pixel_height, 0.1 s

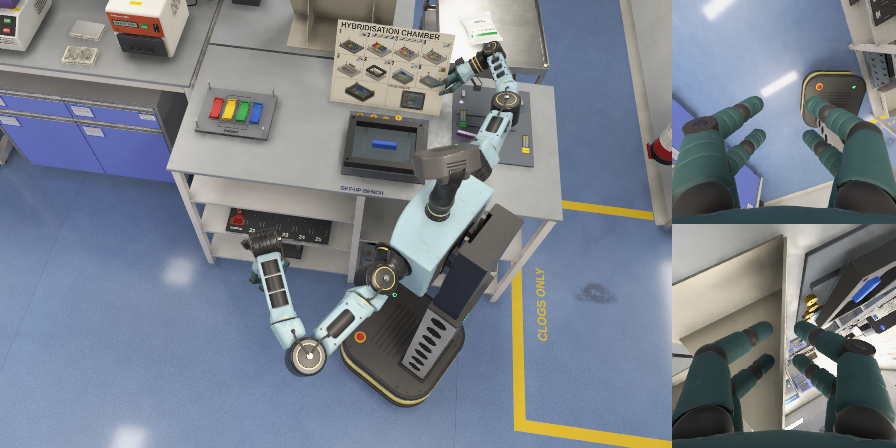R 427 1561 1445, -79 59 -18, -15 -47 -87, 18, tips 18 -18 130, 19 17 130, -19 16 130, -19 -18 130. L -148 1498 647, 0 100 0, 63 0 78, 38, tips 19 27 131, 19 -27 131, -19 -27 131, -19 27 131. Base. Camera 1660, 2 88 48, 100 -3 0

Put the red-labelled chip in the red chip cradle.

R444087099500500500505t500498500i500503500m500503501r500498500 L270276162500500500499i500499500m500499500r500500500 B500500500
